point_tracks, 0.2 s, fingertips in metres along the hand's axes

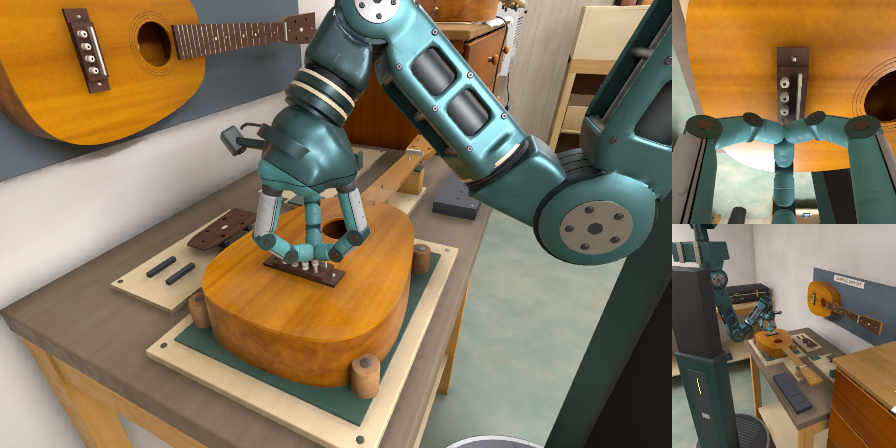R -24 36 419, 2 87 49, 84 -28 47, 1, tips 0 -9 136, 8 5 136, -7 4 137. Base. Camera 343, -2 -87 -50
0: (307.0, 150.5, 0.360)
1: (304.8, 258.7, 0.414)
2: (321.4, 252.6, 0.424)
3 thumb: (0.000, -0.009, 0.136)
4 index: (0.008, 0.005, 0.136)
5 middle: (-0.007, 0.004, 0.137)
base: (0.000, 0.000, 0.000)

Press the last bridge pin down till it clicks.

0: (307.7, 154.7, 0.362)
1: (305.8, 261.8, 0.416)
2: (321.7, 255.8, 0.426)
3 thumb: (0.000, -0.006, 0.136)
4 index: (0.005, 0.003, 0.136)
5 middle: (-0.004, 0.003, 0.136)
